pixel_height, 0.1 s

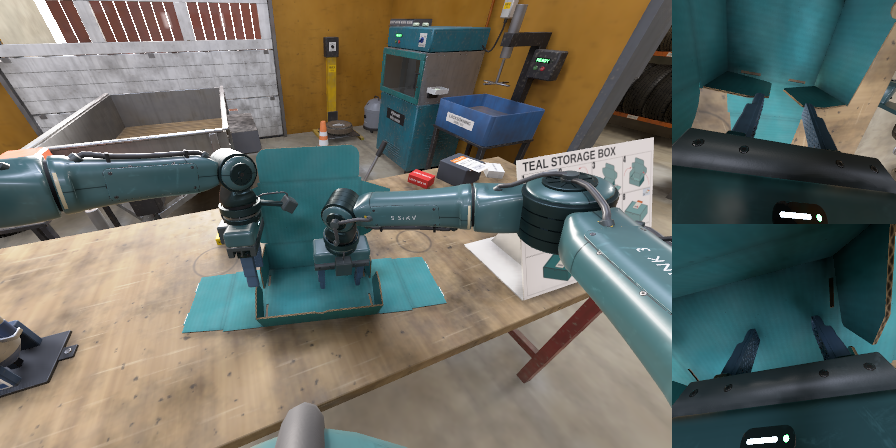R 9 471 397, -1 100 8, 99 0 13, 69. L -162 398 361, 3 99 -15, 11 -15 -98, 51. Base. Head -6 38. Camera 487, 0 61 79, 100 0 0

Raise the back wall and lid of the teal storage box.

R339284000499500499501 L256271076501500501484 B500500500 E500500
